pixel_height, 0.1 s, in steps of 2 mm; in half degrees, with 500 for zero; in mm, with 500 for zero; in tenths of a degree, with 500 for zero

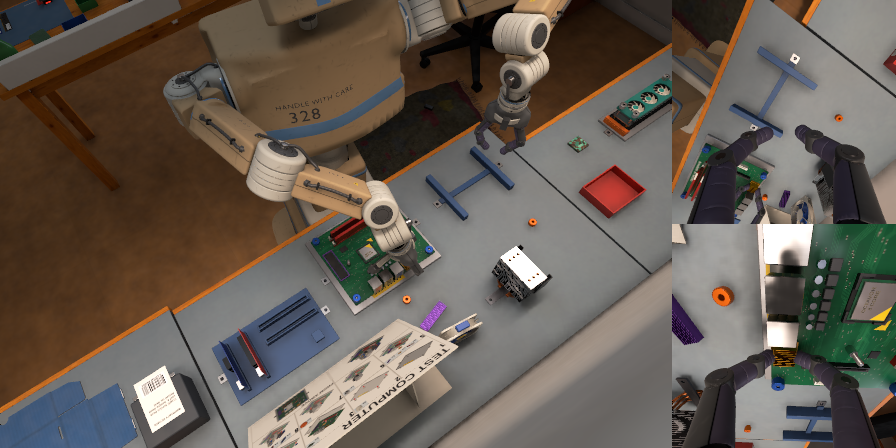R 91 1021 433, 21 97 14, -57 0 82, 19, tips 0 -18 145, 0 18 146. L 304 875 654, 0 100 0, 93 0 -38, 24, tips 0 21 146, 0 -20 146. Base. Camera 1866, -7 88 47, 100 8 0

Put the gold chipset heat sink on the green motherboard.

R407259422500500500485t500522490i500468483 L494146496i500501500 B500500500
